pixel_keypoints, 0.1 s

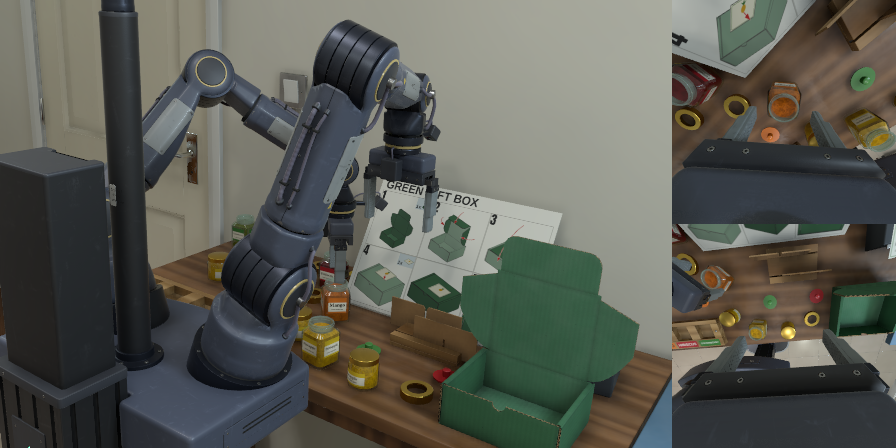R 111 -11 1315, -4 95 31, 81 21 -55, 110. L 2 95 1549, -4 95 31, 12 31 -94, 78. Base. Camera 686, 4 -95 -31

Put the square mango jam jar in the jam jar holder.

R565391500530478500592501500 L502490502
